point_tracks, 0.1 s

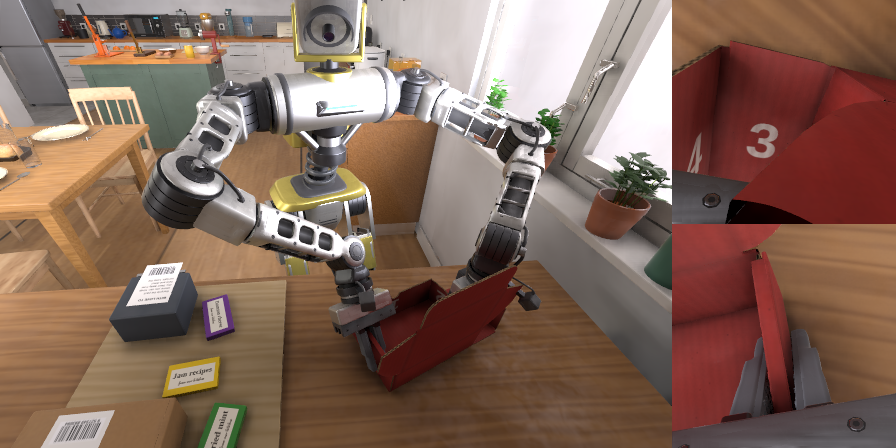R 76 254 564, 29 96 -1, -89 26 -37, 13. L 278 206 652, -4 82 56, -89 23 -40, 110. Base. Camera 564, 1 -81 -59
0: (357.3, 297.7, 0.565)
1: (383.4, 355.6, 0.570)
2: (368.4, 363.3, 0.558)
10: (481.5, 278.4, 0.584)
11: (441.7, 330.0, 0.626)
12: (484.9, 308.1, 0.678)
base: (0.000, 0.000, 0.000)

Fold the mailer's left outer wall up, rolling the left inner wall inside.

0: (356.2, 301.3, 0.569)
1: (382.5, 359.2, 0.572)
2: (367.6, 366.9, 0.560)
10: (478.5, 280.9, 0.583)
11: (438.6, 332.3, 0.624)
12: (482.1, 310.6, 0.677)
